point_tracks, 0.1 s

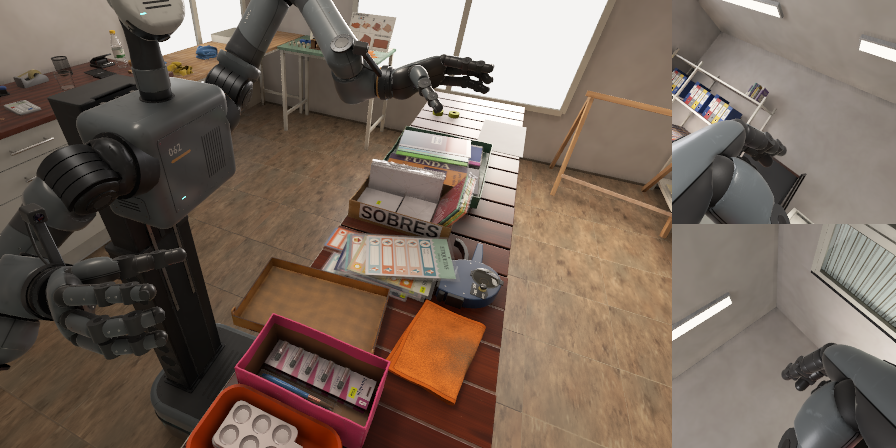R -182 56 380, 97 -18 13, 18 29 -94, 96, tips 17 -13 122, 29 106 123, 6 107 125, -18 107 121. L 224 -240 651, 57 62 -54, -80 57 -19, 96, tips 17 13 122, 29 -106 123, 6 -107 125, -18 -107 121. Base. Camera 1662, 4 -78 -63
0: (35.4, 301.0, 0.364)
1: (173.3, 255.5, 0.434)
2: (142.9, 304.6, 0.325)
3: (0.017, -0.013, 0.122)
4: (0.029, 0.106, 0.123)
5: (0.006, 0.107, 0.125)
6: (-0.018, 0.107, 0.121)
10: (414.5, 62.3, 0.716)
11: (436.0, 104.9, 0.641)
12: (484.1, 72.5, 0.662)
13: (0.017, 0.013, 0.122)
14: (0.029, -0.106, 0.123)
15: (0.006, -0.107, 0.125)
16: (-0.018, -0.107, 0.121)
base: (0.000, 0.000, 0.000)

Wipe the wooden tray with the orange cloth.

0: (32.6, 298.1, 0.365)
1: (170.8, 253.2, 0.435)
2: (139.3, 301.1, 0.326)
10: (412.3, 60.9, 0.717)
11: (433.7, 103.2, 0.641)
12: (481.7, 70.7, 0.663)
base: (-0.048, -0.001, 0.053)
